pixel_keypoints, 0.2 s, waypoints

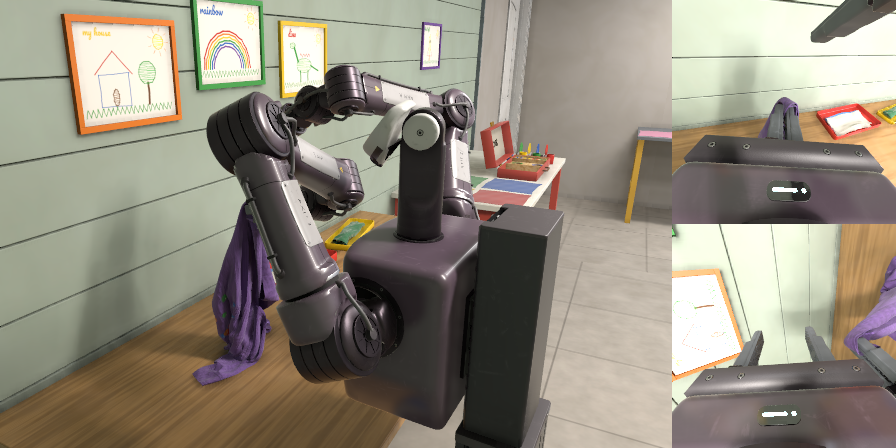R -196 -165 1199, -74 34 58, 42 91 2, 60. L -181 -33 1181, -68 4 73, 71 -21 67, 3. Base. Camera 1486, 0 -95 -31

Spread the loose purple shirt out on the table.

R448352500403362500419411500 L450471499420475498413478502 B500500500
